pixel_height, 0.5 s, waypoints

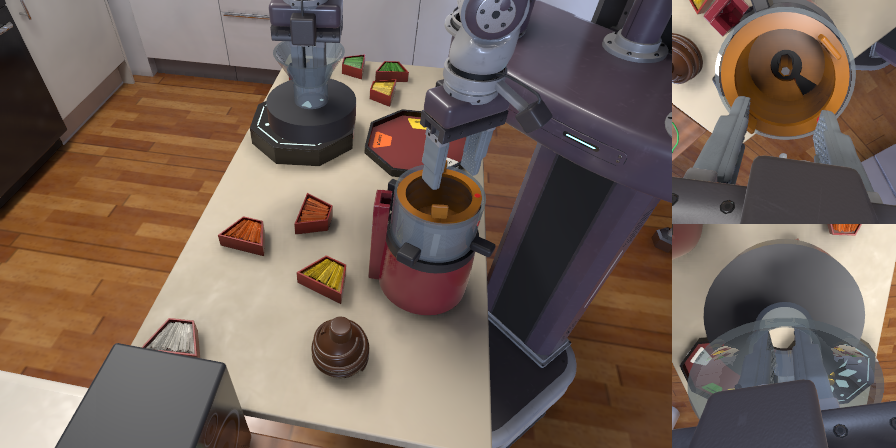R -40 375 655, 1 100 0, -100 1 9, 18. L 156 417 497, -1 100 0, 89 1 45, 54. Base. Camera 678, 0 72 69, 100 0 0

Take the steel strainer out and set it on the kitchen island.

R309079305500500500504 L438193207500500500500 B500500500
